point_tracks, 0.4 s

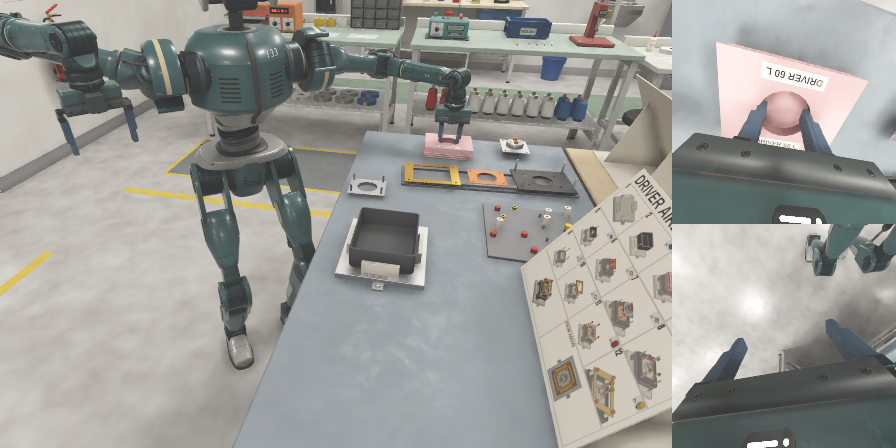R -502 -178 923, -1 83 56, 79 -34 51, 110. L 382 -279 1440, 0 84 55, 98 11 -16, 46. Base. Camera 604, 1 -83 -56
0: (87.0, 85.4, 0.856)
1: (71.4, 148.5, 0.889)
2: (135.3, 134.2, 0.956)
10: (452.9, 106.0, 1.374)
11: (457.5, 141.6, 1.434)
12: (437.6, 140.1, 1.445)
base: (0.000, 0.000, 0.000)

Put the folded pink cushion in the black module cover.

10: (454.0, 98.2, 1.357)
11: (459.1, 134.7, 1.417)
12: (437.9, 133.1, 1.429)
